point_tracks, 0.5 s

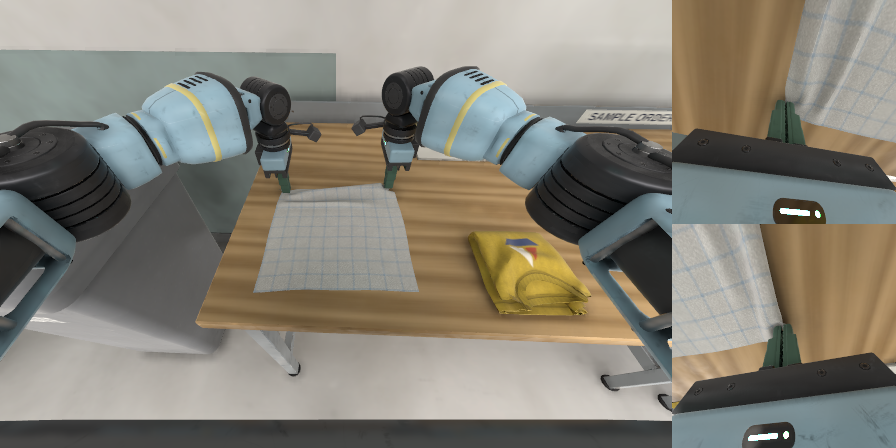R 132 -105 580, 1 66 75, -1 -75 66, 1. L -127 -94 588, 1 63 77, 1 77 -63, 1. Base. Head 0 50. Camera 402, 0 -64 -76
0: (397.1, 136.0, 0.489)
1: (388.3, 183.8, 0.572)
2: (387.0, 178.5, 0.587)
10: (274.7, 143.4, 0.495)
11: (284.3, 188.7, 0.581)
12: (285.4, 183.1, 0.595)
base: (0.000, 0.000, 0.000)
head: (0.000, 0.871)

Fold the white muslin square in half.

0: (399.2, 135.7, 0.474)
1: (390.1, 184.1, 0.559)
2: (388.8, 178.8, 0.572)
10: (272.2, 143.3, 0.480)
11: (282.1, 189.4, 0.567)
12: (283.2, 183.9, 0.580)
